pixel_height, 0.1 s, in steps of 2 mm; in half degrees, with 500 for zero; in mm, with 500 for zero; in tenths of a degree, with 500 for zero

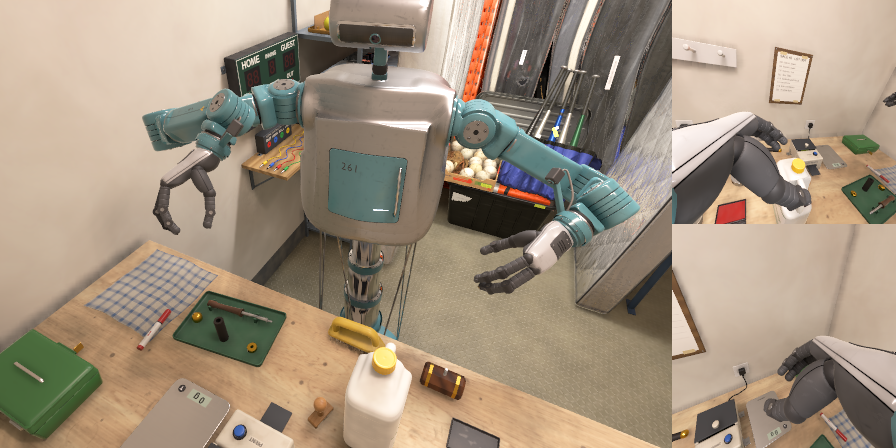R -258 427 511, 18 77 -61, -96 -1 -29, 40, tips 15 21 124, 21 74 125, 4 76 125. L 271 476 460, -74 63 26, 38 6 92, 72, tips 15 -4 125, 21 -90 126, 4 -90 125. Base. Camera 1829, 0 64 77, 100 -1 0

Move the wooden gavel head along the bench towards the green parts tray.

R201242675511497503504t500496500i500502501m500500500 L482284651501501497501t500501500i500500500m500500500 B500500500
